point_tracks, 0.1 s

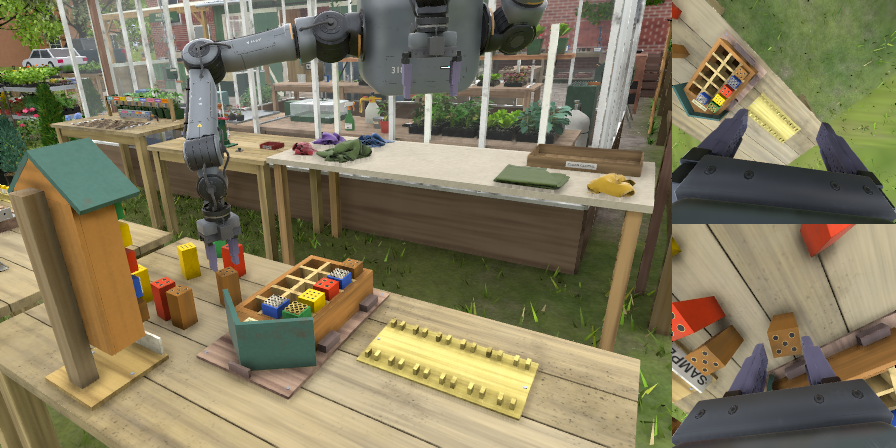R -288 98 1202, 4 93 38, 79 -26 55, 48. L 211 -296 1043, 5 92 38, 100 -6 3, 94. Base. Camera 657, -5 -92 -38
0: (216.8, 217.8, 1.157)
1: (210.9, 265.2, 1.183)
2: (235.4, 257.1, 1.220)
10: (431.1, 32.6, 0.997)
11: (454.5, 89.2, 1.044)
12: (404.0, 91.8, 1.041)
base: (0.000, 0.000, 0.000)

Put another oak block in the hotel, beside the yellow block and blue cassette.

0: (219.0, 228.1, 1.167)
1: (209.4, 276.1, 1.188)
2: (240.7, 265.4, 1.237)
10: (431.2, 32.6, 0.997)
11: (454.7, 89.2, 1.044)
12: (404.2, 91.9, 1.041)
